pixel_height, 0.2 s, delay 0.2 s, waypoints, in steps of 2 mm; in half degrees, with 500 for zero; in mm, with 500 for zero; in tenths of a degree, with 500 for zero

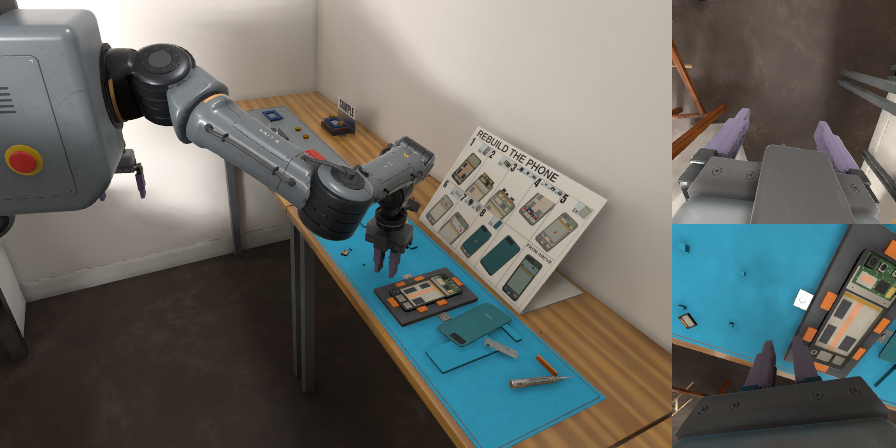R 136 702 890, 1 100 -1, 86 -1 -52, 26. L -565 682 1166, 0 100 0, 98 0 18, 94. Base. Camera 1572, 2 55 84, 100 -3 0

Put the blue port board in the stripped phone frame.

R367239436498489499500 L122192446 B500500500
